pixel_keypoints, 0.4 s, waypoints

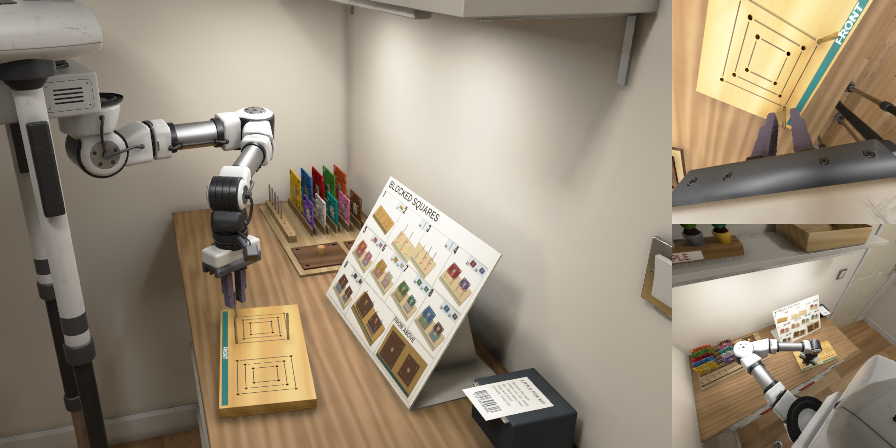R -203 149 1301, 0 92 38, -67 29 -68, 18. Base. Camera 702, 0 -92 -38

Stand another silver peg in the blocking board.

R394501490405579490390589490 B499500500
